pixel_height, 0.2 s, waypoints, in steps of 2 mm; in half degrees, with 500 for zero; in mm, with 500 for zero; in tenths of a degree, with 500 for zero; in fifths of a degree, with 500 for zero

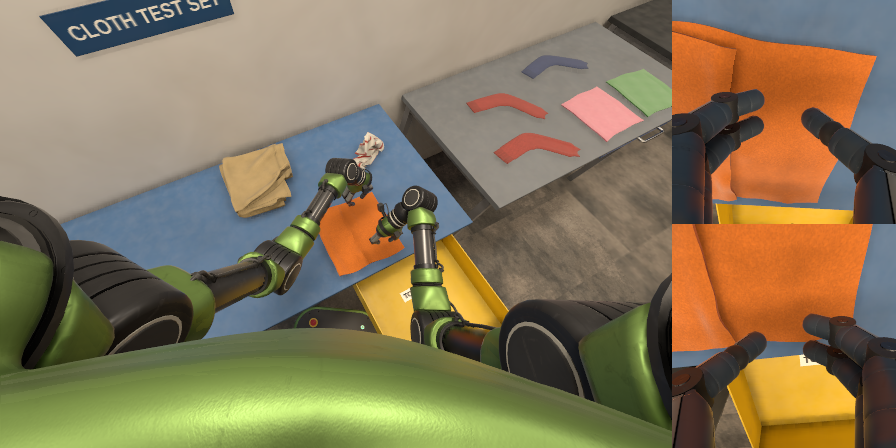R 170 848 318, 0 100 0, 91 0 42, 28, tips 0 -22 145, 12 23 146, -12 22 146. L 80 847 484, 0 100 1, 89 -1 45, 29, tips 0 22 145, 12 -23 146, -12 -23 146. Base. Head 5 66. Camera 1740, 0 91 41, 100 0 0

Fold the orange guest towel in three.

R389234455500502499502t500498501i500501500m500501500 L361193456499501501502t500502501i500500500m500500500 B500501500 E500500
